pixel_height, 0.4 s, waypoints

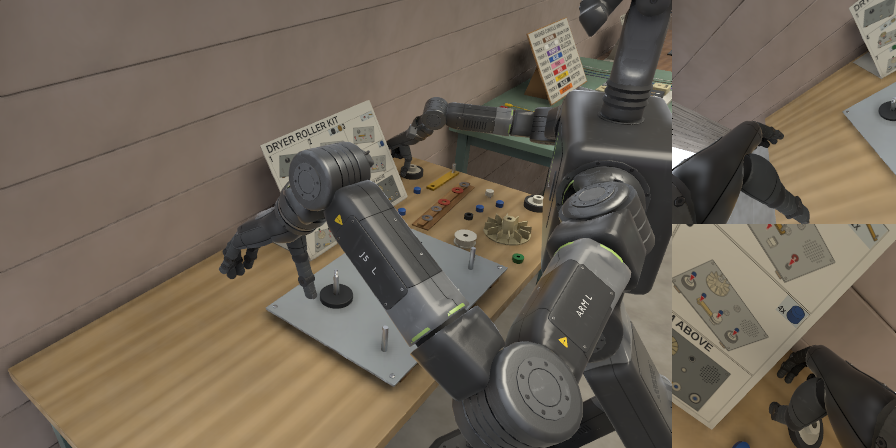R 177 725 1487, 0 100 0, -82 0 57, 36, tips 15 21 124, 24 72 125, 6 72 125, -10 41 66, -21 39 59. L -87 469 620, 0 100 0, 84 0 -55, 96, tips 15 12 123, 21 -106 124, 4 -106 125, -13 -107 122, -28 -104 102. Base. Camera 774, 0 52 85, 100 1 0

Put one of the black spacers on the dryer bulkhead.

R384162049500450500499t500500500m500500500r500500500l499500500 L275276305 B500500500
